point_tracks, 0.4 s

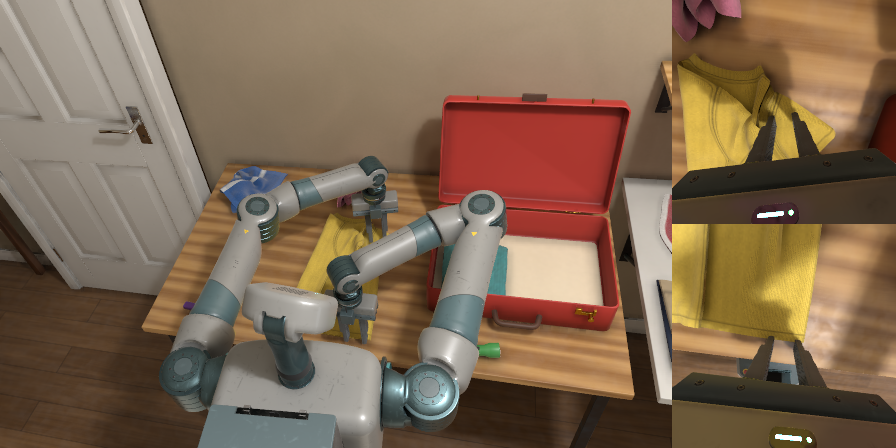R 51 294 1483, 12 69 71, 97 8 -24, 37. L 126 38 1723, 11 69 72, 99 -9 -7, 30. Base. Camera 2050, -11 -69 -72
0: (350.1, 309.0, 1.397)
1: (344.1, 334.4, 1.489)
2: (365.4, 337.1, 1.476)
10: (374.2, 207.6, 1.637)
11: (384.9, 234.9, 1.721)
12: (368.5, 236.4, 1.724)
base: (0.000, 0.000, 0.000)

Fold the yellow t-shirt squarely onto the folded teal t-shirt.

0: (350.2, 309.0, 1.397)
1: (344.2, 334.4, 1.489)
2: (365.5, 337.1, 1.476)
10: (380.2, 208.8, 1.633)
11: (390.9, 236.1, 1.717)
12: (374.4, 237.4, 1.721)
